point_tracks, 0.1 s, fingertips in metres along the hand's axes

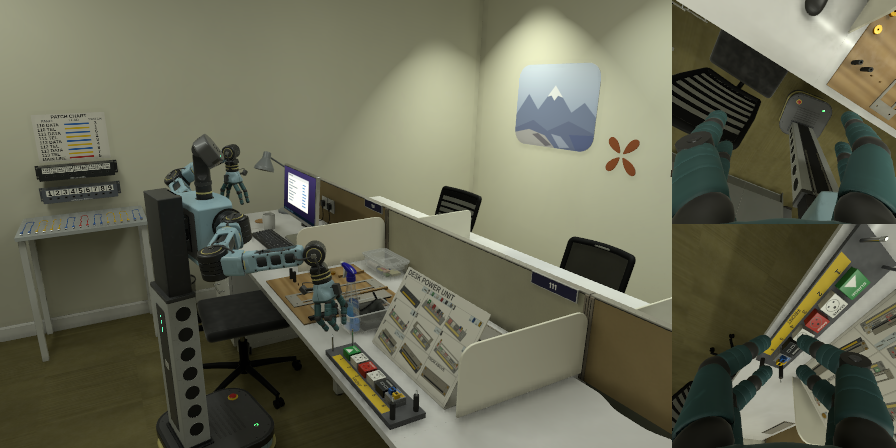R -4 295 1491, 26 95 15, 51 -27 82, 25, tips 19 -21 131, 19 21 131, -19 21 131, -19 -21 131. L -472 -115 2337, 2 96 29, 82 15 -55, 112, tips 19 66 131, 19 -66 131, -19 -66 131, -19 66 131. Base. Camera 1672, -2 -96 -28
0: (322.9, 284.7, 1.473)
1: (329.6, 325.8, 1.472)
2: (337.5, 319.3, 1.509)
3 thumb: (0.019, -0.021, 0.131)
4 index: (0.019, 0.021, 0.131)
5 middle: (-0.019, 0.021, 0.131)
6 ring: (-0.019, -0.021, 0.131)
10: (231.6, 172.9, 2.302)
11: (243.8, 200.2, 2.300)
12: (223.7, 196.6, 2.373)
13 thumb: (0.019, 0.066, 0.131)
14 index: (0.019, -0.066, 0.131)
15 middle: (-0.019, -0.066, 0.131)
16 ring: (-0.019, 0.066, 0.131)
base: (0.000, 0.000, 0.000)

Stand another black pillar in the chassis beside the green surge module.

0: (320.2, 262.7, 1.538)
1: (328.0, 301.6, 1.541)
2: (333.7, 295.5, 1.581)
3 thumb: (0.018, -0.021, 0.131)
5 middle: (-0.019, 0.020, 0.131)
10: (231.6, 172.9, 2.302)
11: (243.8, 200.1, 2.300)
12: (223.7, 196.6, 2.373)
